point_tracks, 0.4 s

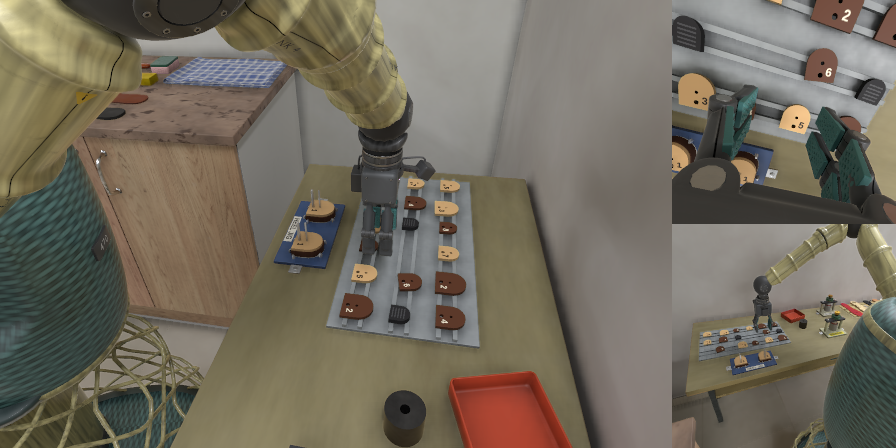R 79 17 796, 4 79 61, -20 60 -77, 65. Base. Camera 591, -4 -79 -61
0: (380.7, 174.8, 0.723)
1: (382.0, 218.2, 0.829)
2: (376.0, 247.5, 0.764)
base: (0.000, 0.000, 0.000)

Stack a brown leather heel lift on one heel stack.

0: (434.3, 195.3, 0.702)
1: (429.0, 237.1, 0.808)
2: (427.0, 268.9, 0.742)
